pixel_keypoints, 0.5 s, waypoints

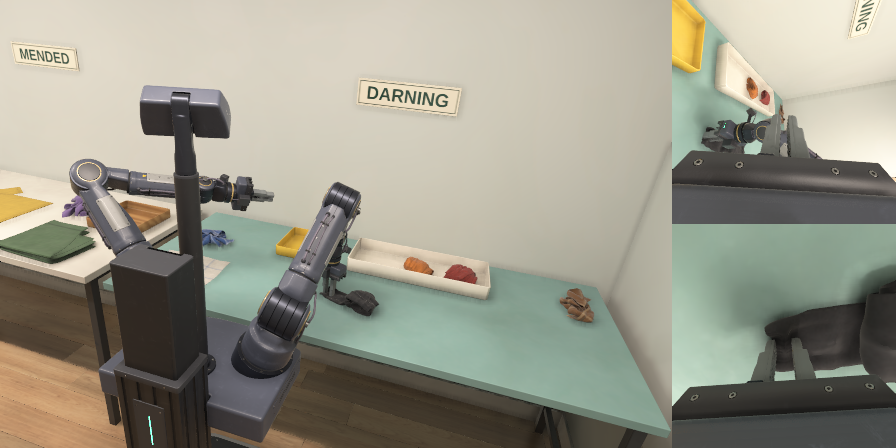R -27 248 1563, -8 91 40, 80 29 -52, 19. L -227 -93 1451, 89 7 46, 35 -74 -57, 8. Base. Camera 861, 8 -92 -40

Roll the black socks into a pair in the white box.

R495558499490598497496602500 L399453500435451498432465502 B500500500
